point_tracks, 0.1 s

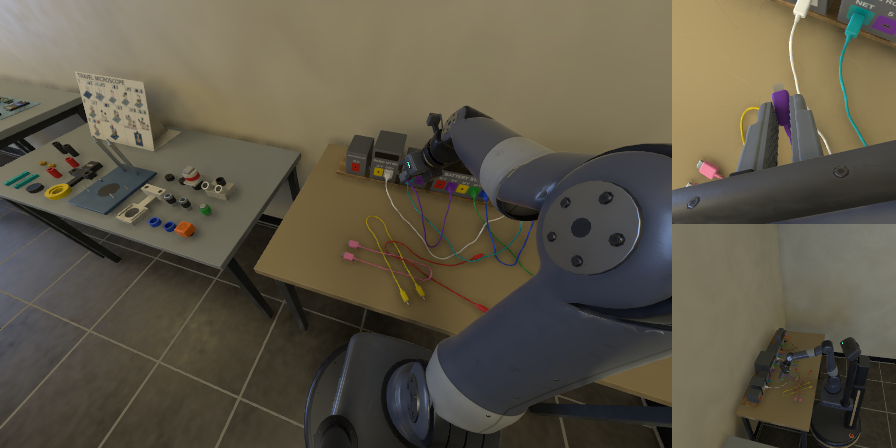R 200 -134 629, -19 16 97, 93 -29 23, 13. Base. Camera 593, 0 -61 -79
0: (432.1, 156.0, 0.512)
1: (401.1, 176.8, 0.625)
2: (411.2, 174.0, 0.632)
base: (0.000, 0.000, 0.000)

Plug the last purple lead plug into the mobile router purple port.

0: (438.4, 167.2, 0.542)
1: (414.1, 183.1, 0.660)
2: (420.7, 182.6, 0.661)
